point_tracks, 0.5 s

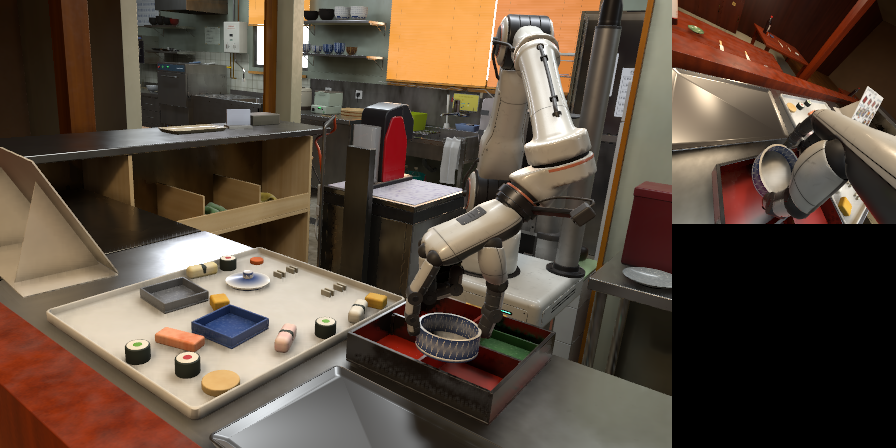R 170 150 842, -8 96 27, -99 -5 -12, 58, tips 22 12 177, 22 120 178, 9 64 89, -14 60 80, -31 60 72. Base. Camera 1407, 5 -96 -28
0: (460.1, 247.7, 0.809)
1: (473.7, 324.4, 0.847)
2: (423.1, 322.9, 0.837)
3: (0.022, 0.012, 0.177)
4: (0.022, 0.120, 0.178)
5: (0.009, 0.064, 0.089)
6: (-0.014, 0.060, 0.080)
7: (-0.031, 0.060, 0.072)
base: (0.000, 0.000, 0.000)

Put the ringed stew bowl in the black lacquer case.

0: (483.9, 252.5, 0.801)
1: (492.8, 329.4, 0.838)
2: (451.5, 328.4, 0.832)
3: (0.022, 0.026, 0.177)
4: (0.022, 0.107, 0.178)
6: (-0.014, 0.061, 0.080)
